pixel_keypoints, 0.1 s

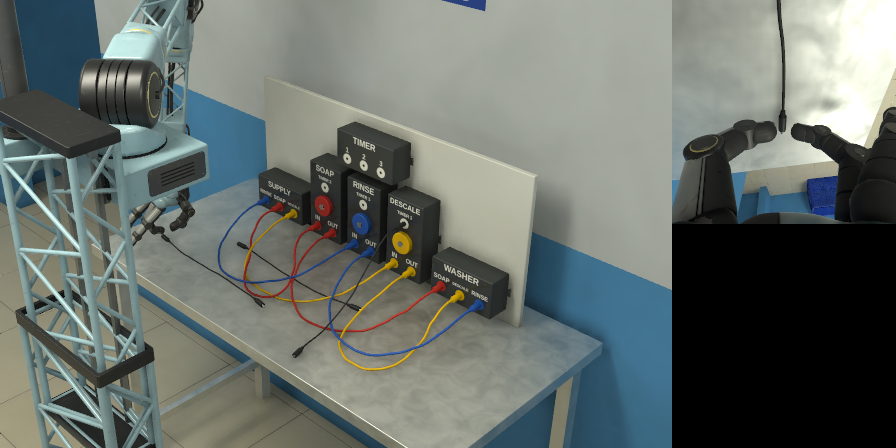R -484 18 2755, -13 83 53, -81 22 -54, 17, tips 0 -21 158, 30 125 157, 0 19 160, -30 125 157. Camera 1382, 0 -88 -48

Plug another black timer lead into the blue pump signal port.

R334466502339516503326521501t500499499i500499500m500500500r500500500
